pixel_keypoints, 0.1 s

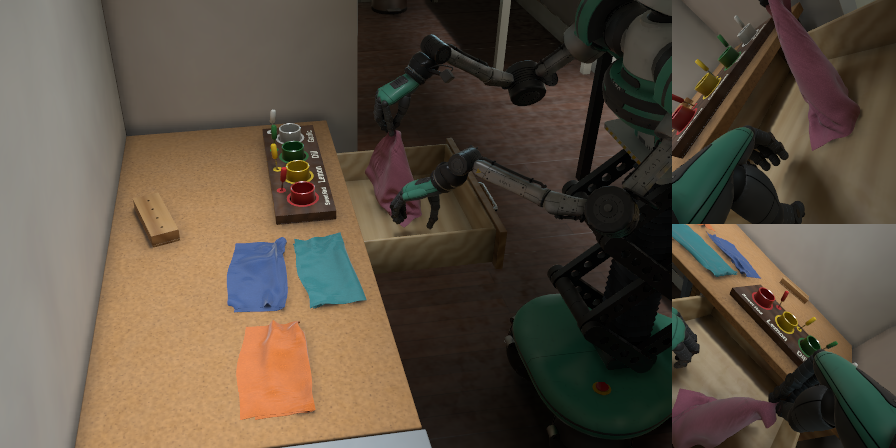R 136 -235 1913, -7 83 55, -93 15 -35, 0, tips 13 44 123, 26 48 125, 3 49 125, -13 47 121, -28 49 110. L 193 -11 1844, -3 84 54, 87 29 -40, 54, tips 15 -12 124, 21 -82 125, 4 -82 125, -12 -82 121, -27 -83 109. Base. Camera 1763, -1 -83 -56

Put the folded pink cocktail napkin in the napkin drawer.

R559292502t505517493i494489495m501495497r500500500l500500500 L582424506589496505565482506t500496500i500505500m500505500r500504500l500504500
